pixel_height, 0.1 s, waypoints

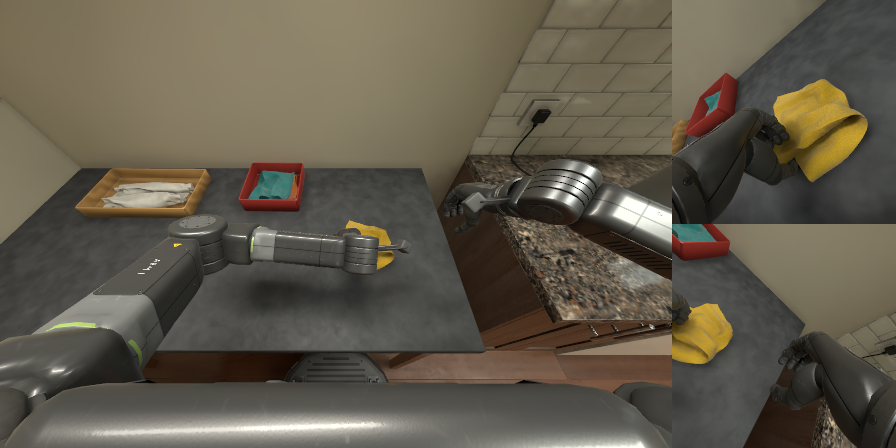R 280 420 327, 0 100 0, -14 0 99, 34, tips 15 22 124, 21 71 125, 4 71 125, -12 71 121, -27 74 109. L 46 575 321, 0 100 0, 14 0 -99, 34, tips 15 -22 124, 21 -71 125, 4 -72 125, -13 -72 121, -27 -74 109. Base. Head 0 53. Camera 593, 0 80 60, 100 0 0

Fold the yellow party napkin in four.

R453220173500498500500t500500500i500500500m500500500r500500500l500500500 L351255014500500500499t500500500i500499500m500499500r500500500l500500500 B500500500
